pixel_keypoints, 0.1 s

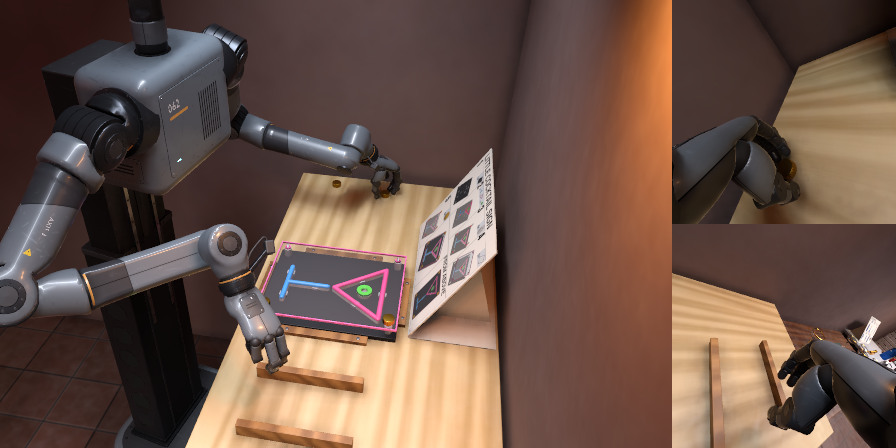R -127 238 1135, -1 80 60, 56 50 -66, 38, tips 17 19 123, 26 74 124, 6 74 125, -13 40 66. L 144 -95 1809, -2 81 59, -82 32 -47, 37, tips 16 -20 124, 26 -73 125, 6 -74 125, -13 -40 67. Base. Camera 1006, 1 -81 -59

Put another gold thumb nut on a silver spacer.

R427621500424676499438705502t500500500i500500500m500500500r500500500 L550398501541455502553448499t501498500i500501500m500501500r500500500 B500500500
